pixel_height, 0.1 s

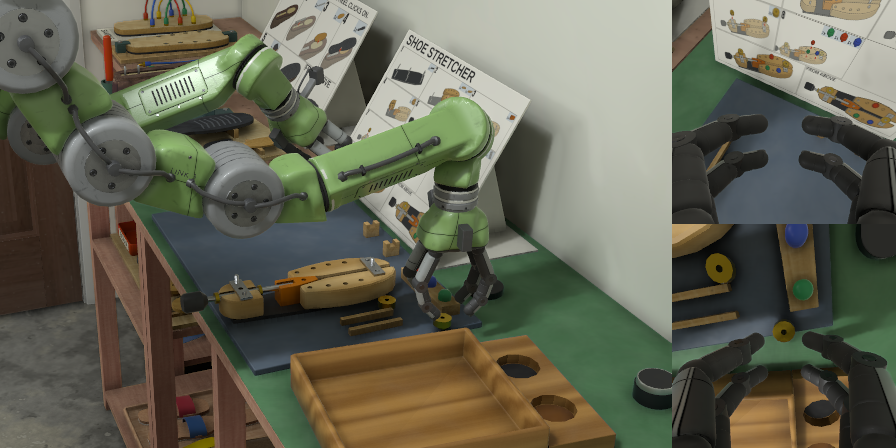R 168 756 1356, 0 100 0, 97 0 26, 35, tips 18 -26 146, 18 25 147, -18 25 147, -18 -25 147. L -4 678 1690, 44 75 49, 75 0 -67, 28, tips 18 22 130, 18 -21 130, -18 -22 131, -18 22 131. Base. Camera 816, 1 43 90, 100 -2 0

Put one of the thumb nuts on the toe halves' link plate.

R447304055500500500501i500500500m500500500r500500500 L325157138500500500501t500500500i500500500m500500500r500500500 B500500500
